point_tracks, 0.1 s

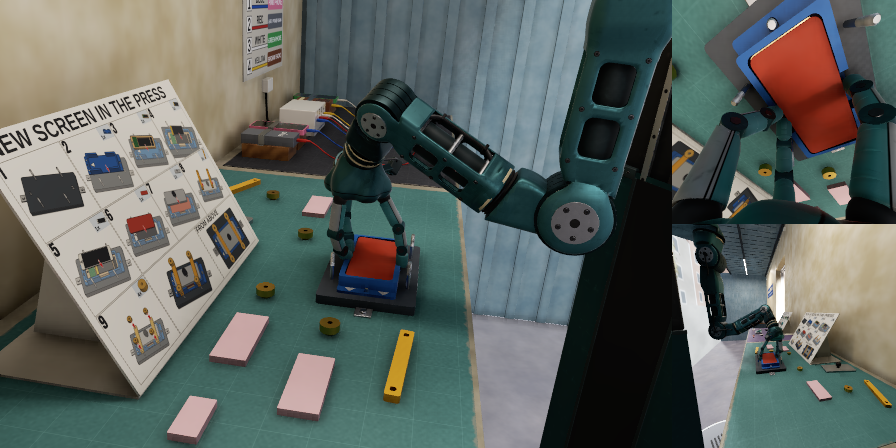R 24 41 893, -8 92 38, 34 38 -86, 49, tips 0 -10 153, 67 39 155, -9 5 152. Base. Camera 408, 5 -93 -37
0: (357.7, 175.1, 0.848)
1: (343.0, 240.2, 0.923)
2: (359.1, 258.7, 0.864)
3: (0.000, -0.010, 0.153)
4: (0.067, 0.039, 0.155)
5: (-0.009, 0.005, 0.152)
base: (0.000, 0.000, 0.000)

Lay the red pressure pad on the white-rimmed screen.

0: (357.9, 175.3, 0.849)
1: (342.8, 240.0, 0.925)
2: (359.5, 259.4, 0.863)
3: (0.000, -0.010, 0.151)
4: (0.071, 0.042, 0.152)
5: (-0.009, 0.005, 0.153)
